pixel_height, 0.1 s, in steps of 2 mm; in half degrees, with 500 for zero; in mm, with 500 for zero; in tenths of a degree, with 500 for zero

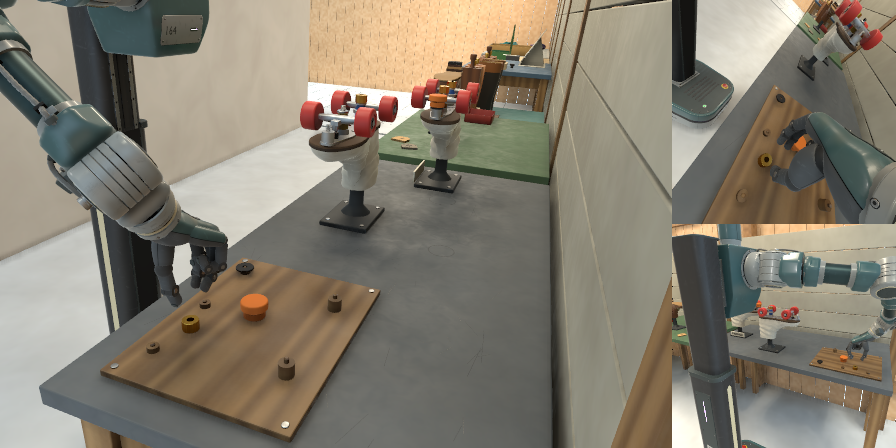R -188 371 608, 1 100 -1, 45 0 90, 33, tips 15 23 124, 24 71 125, 6 71 125, -10 40 66, -21 39 59. Base. Camera 1199, 2 40 92, 100 -5 0

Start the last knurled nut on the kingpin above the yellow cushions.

R187291411t500500500i500501500m500500500r500500500l500501499 B500500500
